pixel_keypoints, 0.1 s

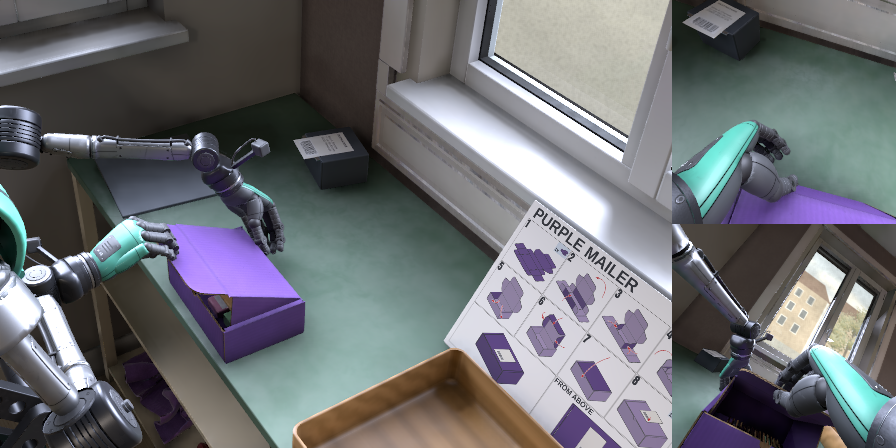R -291 34 1491, 59 12 80, 52 -81 -26, 0, tips 15 37 124, 21 51 125, 4 52 125, -13 52 122, -27 50 109. L -123 42 1676, 30 95 -4, -40 8 -91, 31, tips 15 -24 125, 21 -69 126, 4 -70 125, -12 -70 122, -28 -72 109. Base. Camera 1141, 5 -78 -62

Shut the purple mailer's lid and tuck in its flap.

R271517500327531499333516499t502514495i499494497m500497499r500499500l501500501 L416442499427535497441531500t500501500m500500500l500500500 B500500500
